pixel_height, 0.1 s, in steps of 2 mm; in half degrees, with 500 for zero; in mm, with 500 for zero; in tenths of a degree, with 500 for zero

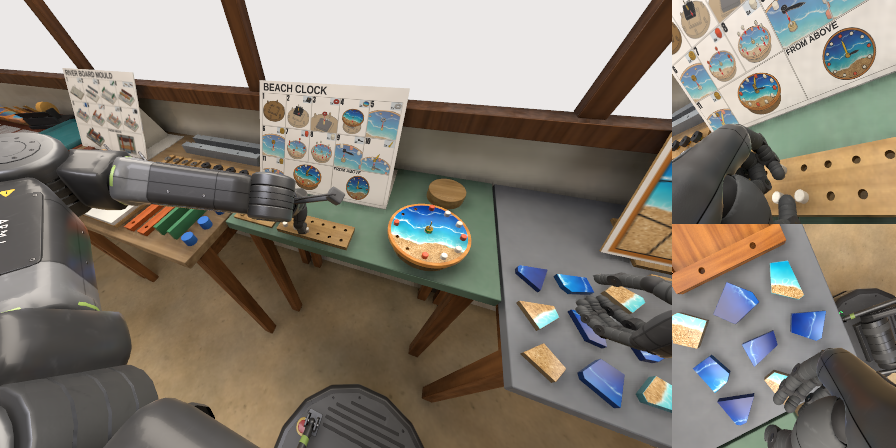R 383 352 146, -6 61 79, 4 79 -61, 20, tips 15 30 125, 21 65 125, 4 65 125, -13 65 121, -27 67 109. L -110 427 378, -1 100 4, 7 4 -100, 7, tips 17 -31 107, 18 -63 108, 7 -43 74, -10 -40 66, -22 -39 59. Base. Camera 1251, -5 75 65, 100 7 0

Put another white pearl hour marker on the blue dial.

R604291450500500500501t500500500i500500500m500500500r500500500l500500500 L303222412500500500499t500500500i500500500m500500500r500500500l500500500 B500500500
